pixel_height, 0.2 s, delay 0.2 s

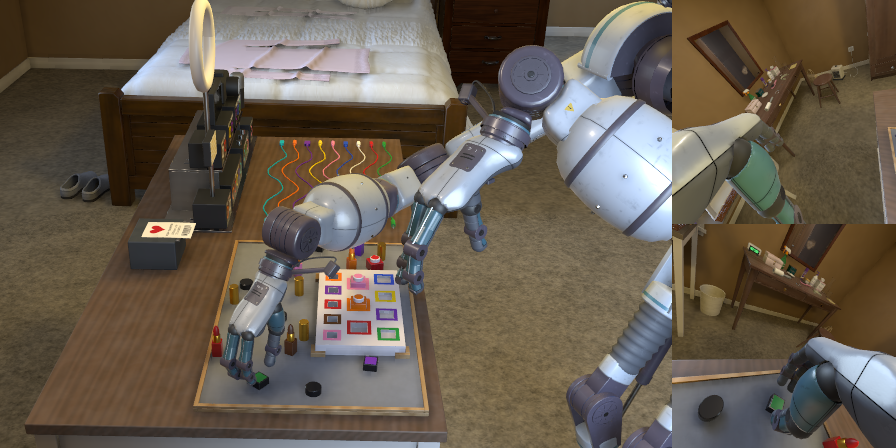R -129 909 1190, 0 100 0, -64 0 -77, 39, tips 21 28 153, 33 88 154, 9 87 154. L 154 532 937, 0 100 0, 74 0 67, 119, tips 22 14 152, 30 -130 154, 6 -130 154. Camera 962, 1 46 89, 100 -2 0

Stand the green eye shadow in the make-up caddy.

R257372035500500500492t500505500i500496500m500496500 L444256430
